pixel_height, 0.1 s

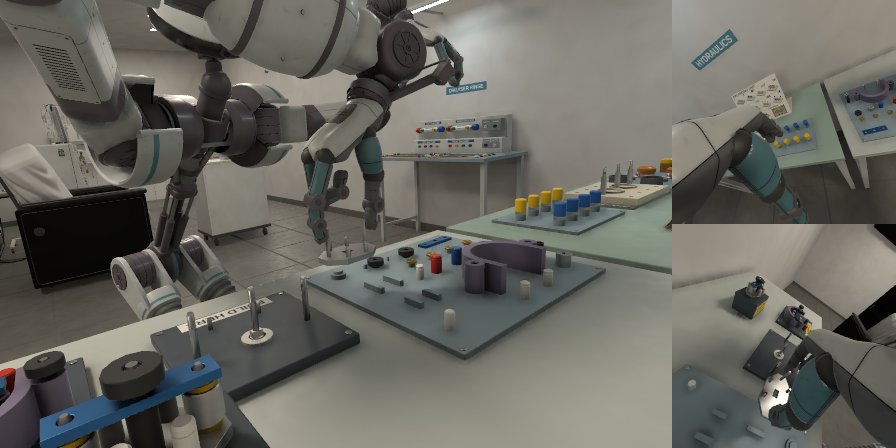R 6 123 532, 1 100 0, -80 0 -59, 40, tips 21 17 153, 21 101 155, 8 54 83. L 247 -106 1104, 0 100 0, -83 0 55, 119, tips 22 14 152, 30 -130 154, 6 -130 154. Camera 241, -2 23 97, 100 7 0

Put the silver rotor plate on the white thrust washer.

R309221132500500501485t501514498i501485499m500500497 L426082347500500500500
